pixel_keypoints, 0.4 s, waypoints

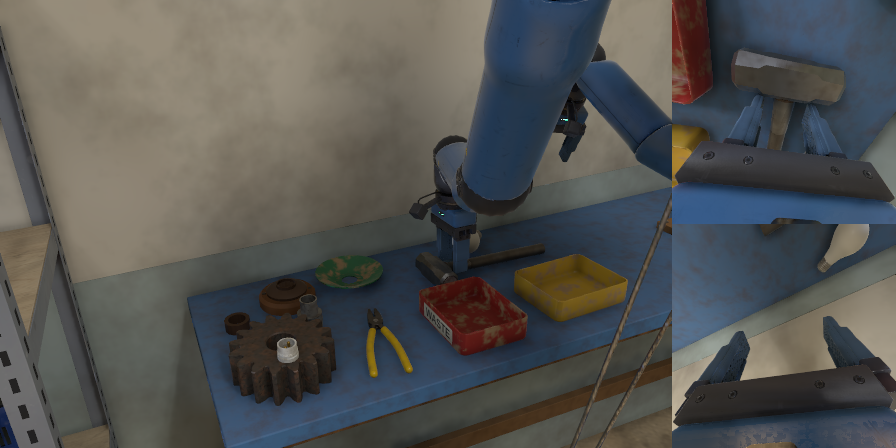R 435 -150 1236, -9 68 73, -99 0 -12, 94. L 238 74 1193, 7 92 39, -35 -35 87, 50. Base. Camera 595, -7 -91 -40

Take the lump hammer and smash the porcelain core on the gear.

R724324500 L615485506606555506624577506 B500500500
